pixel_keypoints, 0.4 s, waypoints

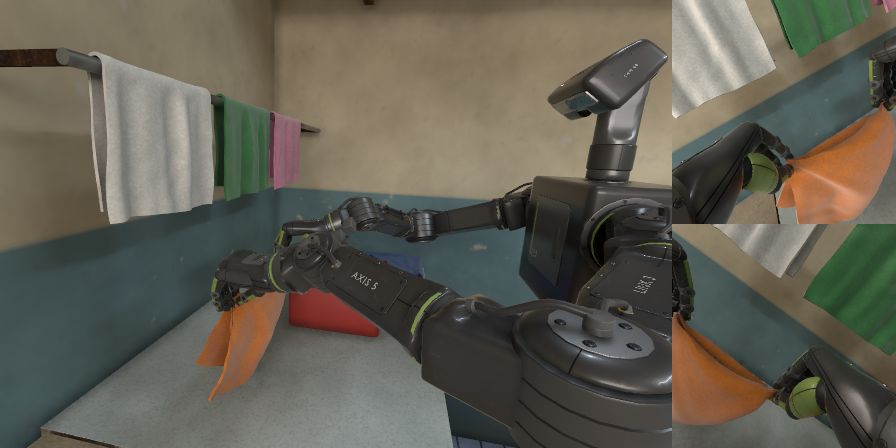R -130 88 781, -53 84 14, -85 -53 -3, 0, tips 17 37 125, 22 52 126, 3 48 126, -13 47 121, -28 49 109. L -170 129 582, -40 74 54, 79 57 -20, 0, tips 16 -43 123, 23 -60 127, 1 -50 126, -12 -47 121, -28 -49 109. Base. Camera 487, 4 -98 -21

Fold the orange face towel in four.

R481509499460578499452571499t503537481i497476489m502489493r500500500l500500500 L436565499424643496412631498t504470483i496526489m503511494r500499500l500500500 B500500500
